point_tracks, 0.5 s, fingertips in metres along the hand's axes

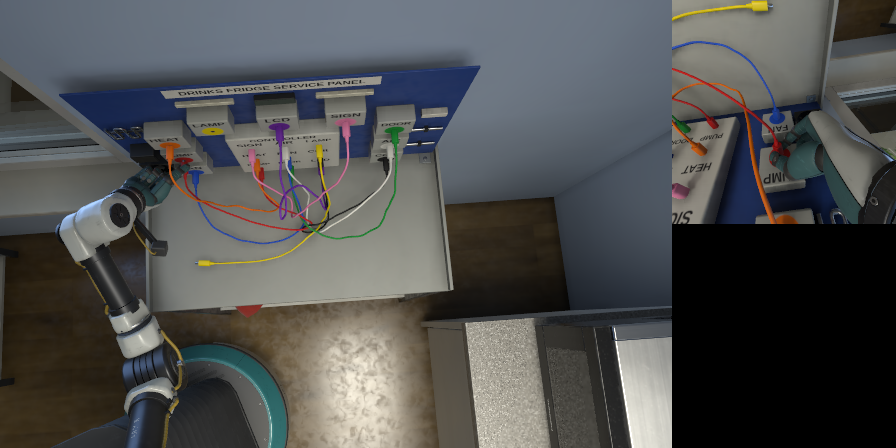R -322 -117 1124, 57 -72 40, -38 19 90, 0, tips 24 39 123, 15 63 127, 7 45 62, -10 43 55, -22 42 51. Base. Camera 1270, 0 -18 -98
0: (138.2, 207.9, 1.076)
1: (180.1, 165.2, 1.115)
2: (178.8, 168.0, 1.133)
3 thumb: (0.024, 0.039, 0.123)
4 index: (0.015, 0.063, 0.127)
5 middle: (0.007, 0.045, 0.062)
6 ring: (-0.010, 0.043, 0.055)
7 little: (-0.022, 0.042, 0.051)
base: (0.000, 0.000, 0.000)

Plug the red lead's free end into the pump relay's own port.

0: (139.8, 208.5, 1.080)
1: (181.8, 165.2, 1.114)
2: (179.9, 169.5, 1.142)
3 thumb: (0.016, 0.029, 0.125)
4 index: (0.015, 0.065, 0.125)
5 middle: (0.007, 0.044, 0.069)
6 ring: (-0.010, 0.041, 0.063)
7 little: (-0.021, 0.040, 0.057)
